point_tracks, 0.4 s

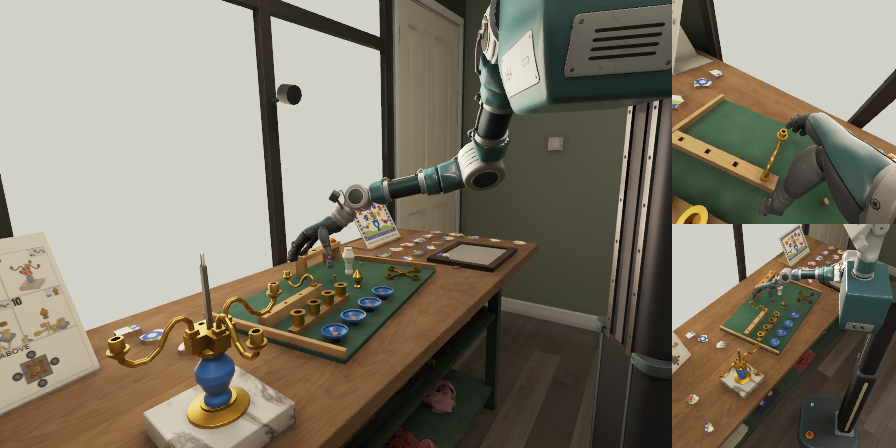R -73 104 1023, -20 97 -15, -87 -10 48, 96, tips 15 -18 120, 21 110 122, 4 112 122, -12 113 118, -28 106 101. Base. Camera 399, -4 -98 -19
0: (317.3, 218.5, 1.041)
1: (326.6, 263.7, 0.995)
2: (291.4, 257.4, 1.050)
3: (0.015, -0.018, 0.120)
4: (0.021, 0.110, 0.122)
5: (0.004, 0.112, 0.122)
6: (-0.012, 0.113, 0.118)
7: (-0.028, 0.106, 0.101)
base: (0.000, 0.000, 0.000)

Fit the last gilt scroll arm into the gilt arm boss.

0: (300.1, 216.7, 1.011)
1: (317.4, 262.4, 0.995)
2: (282.8, 257.5, 1.052)
4: (0.021, 0.111, 0.121)
7: (-0.029, 0.109, 0.098)
